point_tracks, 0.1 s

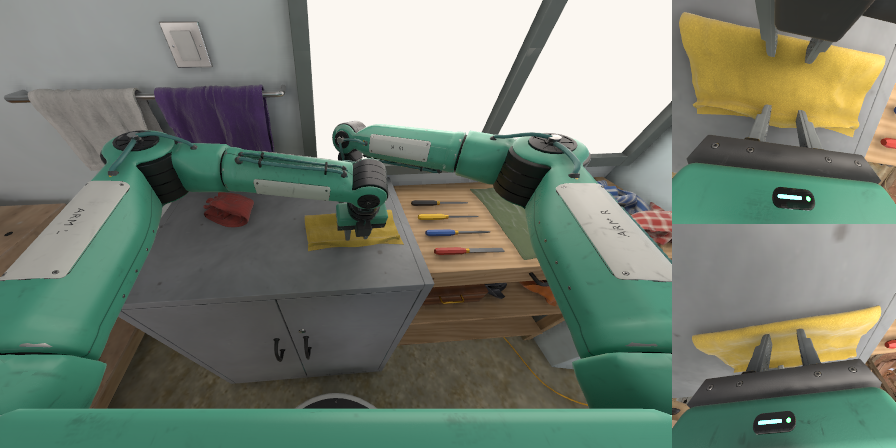R 42 -34 658, 3 87 49, 99 -7 7, 37. L 55 29 598, -2 49 87, 100 -7 6, 38. Base. Head 0 45. Camera 1372, 0 -70 -71
0: (349.3, 171.3, 0.599)
1: (339.4, 212.2, 0.656)
2: (358.8, 210.8, 0.660)
10: (361.1, 209.2, 0.494)
11: (366.2, 233.0, 0.600)
12: (344.9, 234.6, 0.596)
base: (0.000, 0.000, 0.000)
head: (0.000, 0.785)

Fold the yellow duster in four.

0: (349.9, 175.6, 0.605)
1: (340.0, 215.8, 0.661)
2: (359.2, 214.5, 0.665)
10: (360.9, 212.7, 0.500)
11: (365.9, 235.2, 0.607)
12: (344.9, 236.8, 0.603)
